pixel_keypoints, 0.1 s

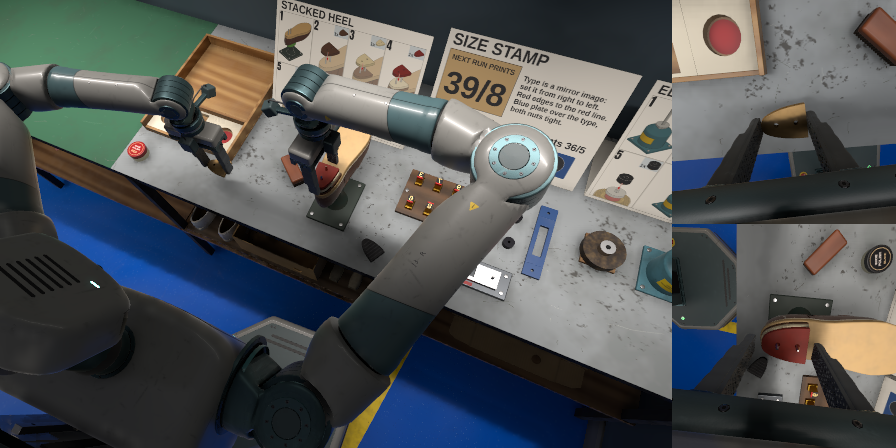R -27 -111 913, 7 40 91, 46 -82 33, 76. L -312 -155 1078, 8 40 92, 93 30 -21, 59. Camera 991, -7 -40 -91

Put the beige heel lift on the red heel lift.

R495384472482452480515411470 L374354432405398444378400434
